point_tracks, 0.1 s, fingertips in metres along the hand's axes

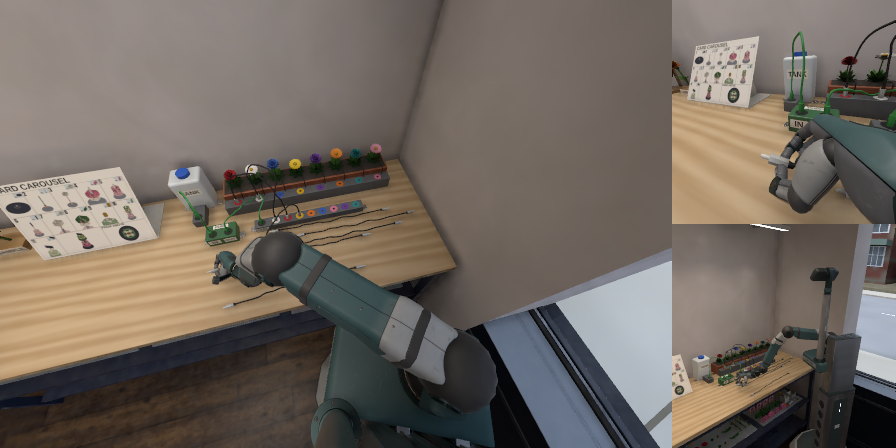R -440 173 899, -68 55 49, -30 -82 49, 1, tips 17 34 106, 19 56 107, 7 44 64. Base. Head 10 57. Camera 893, 0 -54 -84
0: (230.3, 254.3, 0.839)
1: (215.2, 272.8, 0.893)
2: (214.9, 267.5, 0.904)
3 thumb: (0.017, 0.034, 0.106)
4 index: (0.019, 0.056, 0.107)
5 middle: (0.007, 0.044, 0.064)
base: (0.000, 0.000, 0.000)
head: (0.172, 0.998)

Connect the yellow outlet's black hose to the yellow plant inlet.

0: (227.3, 243.5, 0.798)
1: (213.6, 262.8, 0.858)
2: (212.9, 257.7, 0.867)
3 thumb: (0.019, 0.045, 0.101)
4 index: (0.020, 0.047, 0.102)
